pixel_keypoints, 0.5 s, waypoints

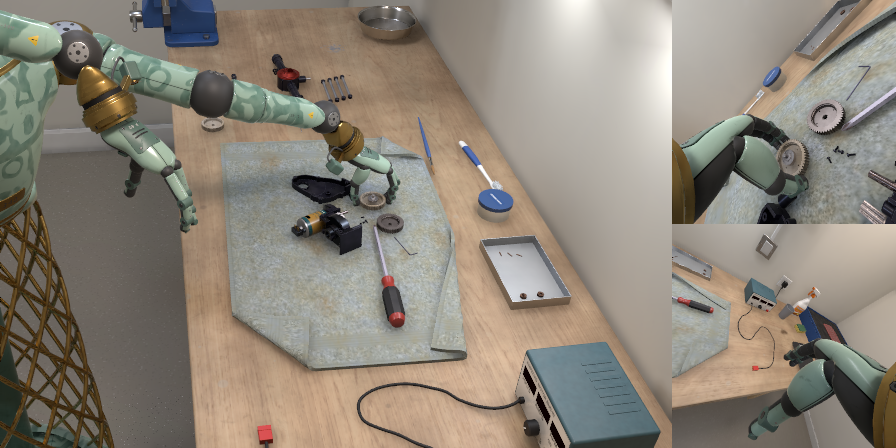R -218 -24 1030, -6 79 61, 83 38 -42, 81, tips 13 -10 103, 18 89 104, 3 90 105. L 66 -46 1534, -5 79 61, -96 12 -25, 47, tips 13 -10 104, 20 -70 106, 5 -68 105. Camera 912, 5 -79 -61

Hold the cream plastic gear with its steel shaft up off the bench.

R316345500 L540378500523463501548459499t501489499i500506500m500507499
